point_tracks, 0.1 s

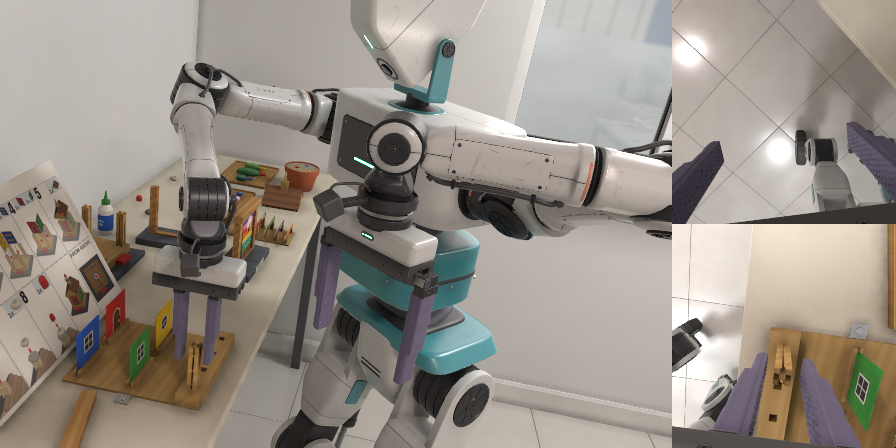R -223 201 992, -14 92 38, -98 -18 8, 34. L 31 148 783, -14 92 37, -70 -36 62, 128. Base. Camera 675, 15 -92 -37
0: (198.1, 283.8, 0.947)
1: (210.1, 354.4, 0.990)
2: (177.0, 347.5, 0.994)
10: (376.1, 255.5, 0.739)
11: (319.7, 315.8, 0.829)
12: (405.9, 372.5, 0.737)
base: (0.000, 0.000, 0.000)

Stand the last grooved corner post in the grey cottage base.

0: (198.3, 286.6, 0.949)
1: (208.2, 356.6, 0.991)
2: (178.8, 350.5, 0.995)
10: (376.2, 255.5, 0.739)
11: (319.8, 315.7, 0.829)
12: (405.9, 372.4, 0.737)
